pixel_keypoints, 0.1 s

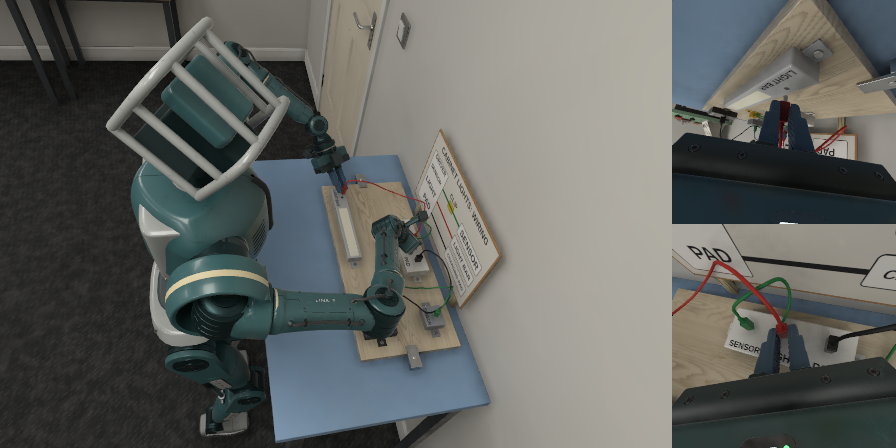R 225 42 1328, 47 14 87, 59 69 -42, 12. L 18 -115 1423, 37 88 28, 75 -47 47, 12. Base. Camera 1129, 13 -60 -79

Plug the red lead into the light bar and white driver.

R561514502572517500577524503 L489393502506444500502447504 B500500500
